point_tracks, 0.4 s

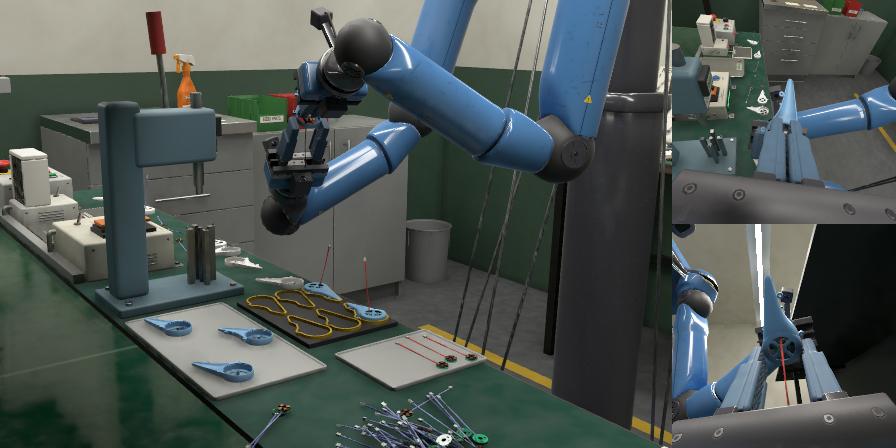R -44 -151 1227, 24 -60 -76, -93 7 -35, 39. L -40 -182 1213, -34 20 92, 94 -5 35, 6. Base. Camera 426, 1 -97 -24
0: (292.0, 176.2, 1.319)
1: (324.7, 126.2, 1.238)
2: (289.2, 127.2, 1.217)
10: (335.1, 77.0, 1.102)
11: (317.2, 105.7, 1.218)
12: (301.0, 105.6, 1.208)
base: (0.000, 0.000, 0.000)

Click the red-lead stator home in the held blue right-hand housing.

0: (292.1, 173.6, 1.314)
1: (314.1, 123.8, 1.226)
2: (302.0, 124.0, 1.219)
10: (336.7, 71.5, 1.091)
11: (319.1, 101.2, 1.207)
12: (301.8, 101.1, 1.197)
